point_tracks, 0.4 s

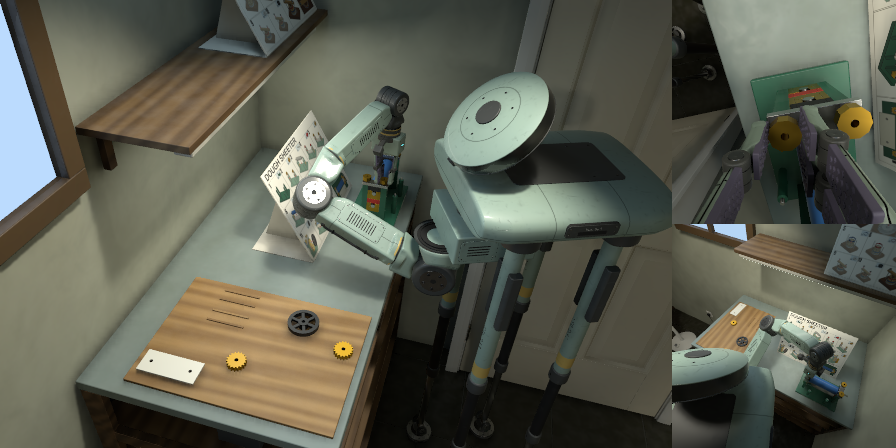R 147 -142 1687, -3 79 61, -88 -31 36, 24. Base. Camera 1082, 3 -79 -61
0: (387.6, 140.5, 1.614)
1: (390.8, 177.9, 1.679)
2: (377.4, 173.7, 1.695)
base: (0.000, 0.000, 0.000)

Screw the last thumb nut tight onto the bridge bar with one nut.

0: (387.6, 140.5, 1.614)
1: (389.3, 177.6, 1.680)
2: (378.8, 174.0, 1.694)
